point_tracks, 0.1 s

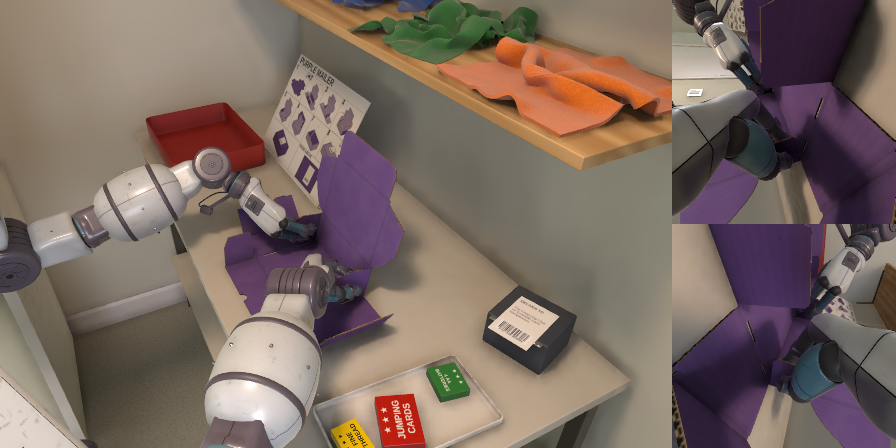R 29 130 1103, 71 28 65, -46 -51 72, 0, tips 19 49 152, 27 66 154, 5 67 154. L -75 15 1265, 71 28 65, -47 -51 72, 0, tips 20 -48 152, 31 -65 155, 6 -65 153. Base. Camera 779, -1 -82 -58
0: (305.8, 274.2, 1.025)
1: (351.8, 289.9, 1.096)
2: (347.0, 284.1, 1.110)
3: (0.019, 0.049, 0.152)
4: (0.027, 0.066, 0.154)
5: (0.005, 0.067, 0.154)
10: (262.3, 214.6, 1.186)
11: (301.3, 227.1, 1.272)
12: (304.9, 231.5, 1.257)
13: (0.020, -0.048, 0.152)
14: (0.031, -0.065, 0.155)
15: (0.006, -0.065, 0.153)
base: (0.000, 0.000, 0.000)

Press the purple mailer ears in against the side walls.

0: (307.4, 275.9, 1.029)
1: (352.7, 292.3, 1.100)
2: (348.0, 286.4, 1.115)
3: (0.028, 0.077, 0.140)
4: (0.029, 0.046, 0.145)
5: (0.007, 0.058, 0.150)
10: (264.1, 216.9, 1.192)
11: (302.4, 229.9, 1.278)
12: (306.0, 234.3, 1.263)
13: (0.021, -0.054, 0.150)
14: (0.030, -0.060, 0.153)
15: (0.006, -0.064, 0.153)
